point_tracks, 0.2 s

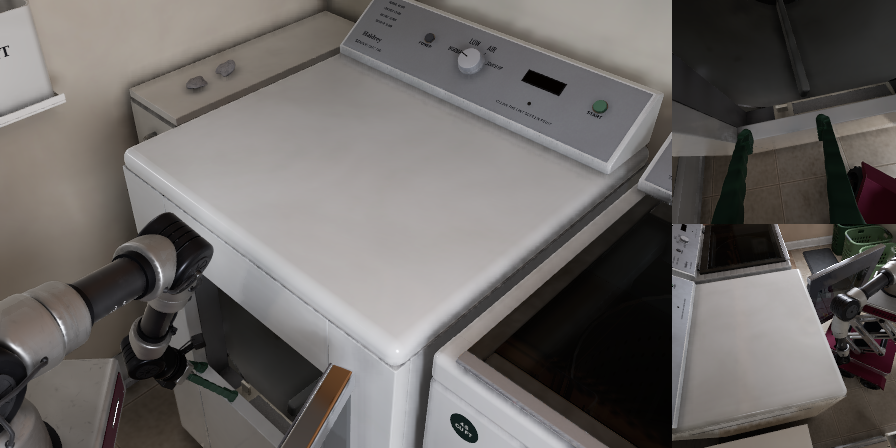R -267 353 1641, 42 38 82, 69 45 -56, 96. Camera 1763, 0 -77 -63
0: (184.2, 369.1, 1.542)
1: (200.6, 365.9, 1.674)
2: (231.8, 395.6, 1.609)

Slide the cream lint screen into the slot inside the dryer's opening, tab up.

0: (166.3, 376.5, 1.513)
1: (184.6, 372.8, 1.644)
2: (215.7, 403.2, 1.579)
